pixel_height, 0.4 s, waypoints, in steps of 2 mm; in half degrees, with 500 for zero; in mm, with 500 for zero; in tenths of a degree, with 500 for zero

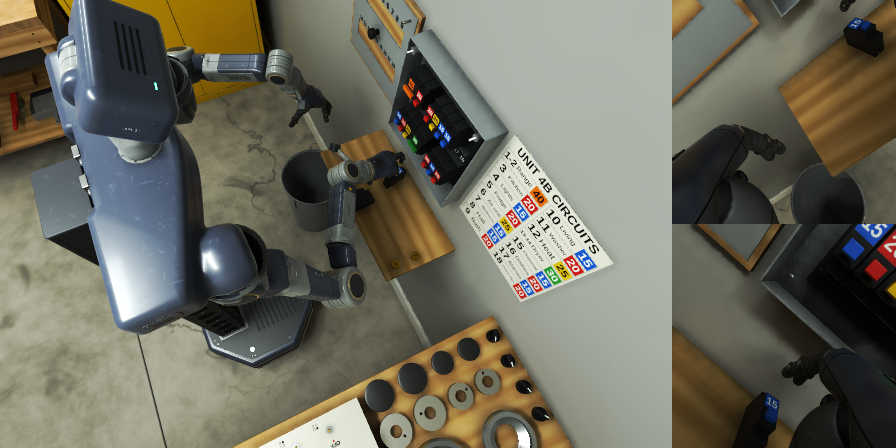R 185 1025 620, 28 94 19, 78 -34 53, 96, tips 15 -11 123, 24 104 125, 6 106 125, -10 41 66, -22 39 60. L -53 962 757, -19 98 -9, -89 -21 -41, 96, tips 15 12 123, 23 -104 125, 6 -106 125, -10 -40 66, -22 -39 59. Base. Camera 1989, 3 92 39, 100 -3 0

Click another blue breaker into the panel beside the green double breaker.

R394172456488507518492t500505501i499496501m500495500r500500500l500500500 L309119513t500500500i500498500m500499500r500500500l500500500 B500500500
